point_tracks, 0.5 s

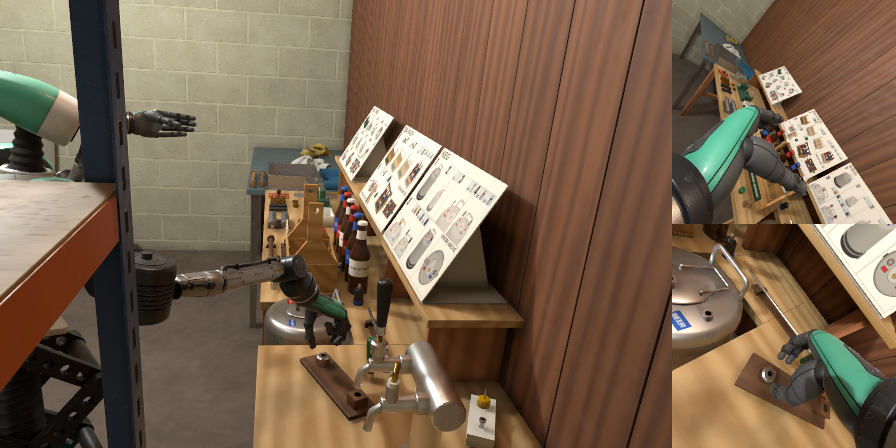R -27 261 1195, -6 95 30, 88 -10 47, 39, tips 15 20 124, 24 74 125, 6 74 125, -10 41 66, -22 39 60. L -418 -280 1469, 99 16 -3, -7 29 -96, 96, tips 15 12 123, 21 -106 124, 4 -106 125, -13 -107 122, -28 -104 102. Base. Camera 1494, 6 -95 -31
0: (325.9, 290.7, 1.159)
1: (311.3, 342.2, 1.181)
2: (334.7, 336.9, 1.209)
3: (0.015, 0.020, 0.124)
4: (0.024, 0.074, 0.125)
5: (0.006, 0.074, 0.125)
6: (-0.010, 0.041, 0.066)
7: (-0.022, 0.039, 0.060)
10: (140.9, 114.9, 1.472)
11: (175.9, 123.7, 1.413)
12: (190.4, 119.4, 1.524)
13: (0.015, 0.012, 0.123)
14: (0.021, -0.106, 0.124)
15: (0.004, -0.106, 0.125)
16: (-0.013, -0.107, 0.122)
17: (-0.028, -0.104, 0.102)
base: (0.000, 0.000, 0.000)

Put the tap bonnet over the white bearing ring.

0: (326.5, 292.8, 1.161)
1: (311.7, 344.2, 1.183)
2: (334.9, 338.9, 1.212)
3: (0.015, 0.019, 0.124)
7: (-0.021, 0.039, 0.060)
10: (140.8, 114.9, 1.472)
11: (175.7, 123.7, 1.413)
12: (190.3, 119.3, 1.524)
